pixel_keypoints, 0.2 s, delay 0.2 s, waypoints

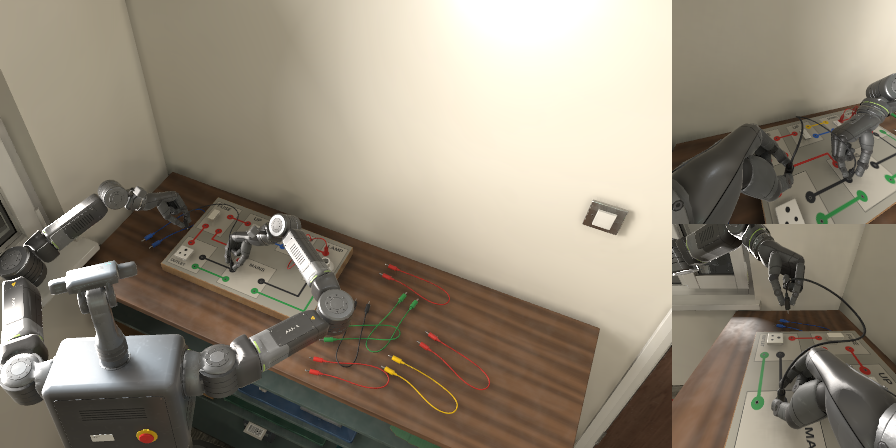R -311 115 1868, -43 84 32, -71 -54 46, 8, tips 15 30 124, 15 63 125, 6 43 74, -10 40 66, -22 40 59. L -452 -9 1860, 55 74 39, -50 66 -56, 1, tips 12 -35 124, 17 -57 127, 7 -45 65, -10 -42 58, -21 -41 53. Base. Camera 2364, 2 -68 -74

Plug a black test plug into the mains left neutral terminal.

R411503498400559497392548500t500500500i500501500m500500500r500500499l500500500 L322449500347497501350492498t502492498i501509497m500500499l500500499 B500500500
